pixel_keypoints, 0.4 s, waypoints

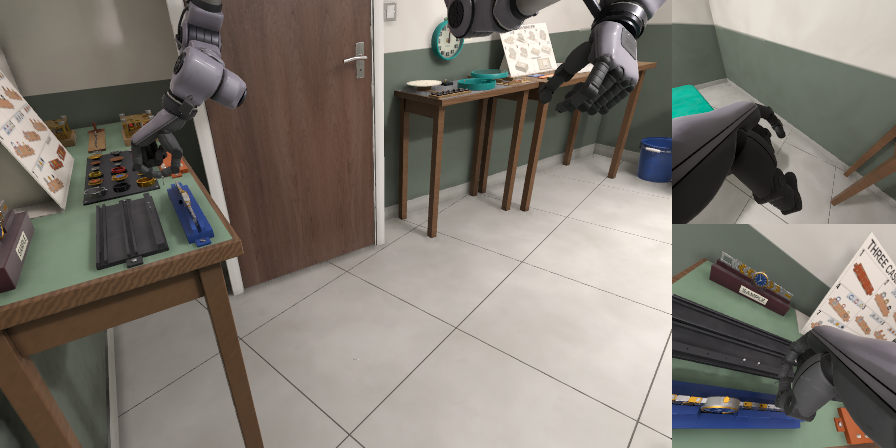R -355 -94 806, 4 89 46, -99 9 -10, 0, tips 15 39 108, 21 50 109, 5 44 71, -11 40 63, -27 38 57. L 312 -167 575, -58 68 45, 3 -53 85, 32, tips 15 -14 109, 24 -79 111, 5 -43 74, -11 -40 66, -27 -38 59. Base. Camera 1197, -6 -88 -47

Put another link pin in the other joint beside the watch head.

R318343507339430507326431506t500501500i500499499m500500501r500500500l500500500 L785218501703320504720337497t500500500i500500500m500500500r500500500l500500500 B500500500
